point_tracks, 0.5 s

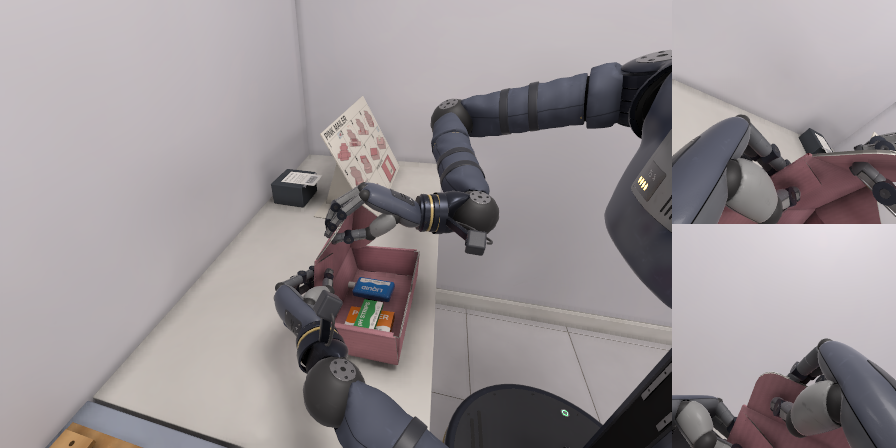R -2 16 515, -81 53 26, -59 -75 -31, 0, tips 16 40 123, 17 53 125, 5 51 124, -12 49 122, -28 51 109. L -34 81 564, 34 -42 84, 94 16 -30, 2, tips 13 -27 123, 20 -44 123, 4 -45 124, -13 -47 121, -28 -48 108. Base. Camera 543, -4 -83 -56
0: (398.2, 191.0, 0.484)
1: (337.2, 237.6, 0.518)
2: (329.8, 228.3, 0.512)
3: (0.016, 0.040, 0.123)
4: (0.017, 0.053, 0.125)
5: (0.005, 0.051, 0.124)
6: (-0.012, 0.049, 0.122)
7: (-0.028, 0.051, 0.109)
10: (283.0, 315.2, 0.463)
11: (321.6, 271.1, 0.561)
12: (309.7, 268.4, 0.568)
13: (0.013, -0.027, 0.123)
14: (0.020, -0.044, 0.123)
15: (0.004, -0.045, 0.124)
16: (-0.013, -0.047, 0.121)
17: (-0.028, -0.048, 0.108)
base: (0.000, 0.000, 0.000)

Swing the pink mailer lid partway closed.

0: (401.4, 203.9, 0.493)
1: (337.1, 243.5, 0.526)
2: (330.6, 233.9, 0.518)
3: (0.017, 0.064, 0.113)
4: (0.020, 0.034, 0.117)
5: (0.005, 0.042, 0.119)
6: (-0.012, 0.045, 0.120)
7: (-0.027, 0.049, 0.108)
10: (282.2, 315.5, 0.463)
11: (320.3, 271.0, 0.561)
12: (309.8, 268.7, 0.567)
13: (0.015, -0.054, 0.113)
14: (0.020, -0.035, 0.119)
15: (0.006, -0.030, 0.114)
16: (-0.012, -0.042, 0.118)
17: (-0.027, -0.048, 0.109)
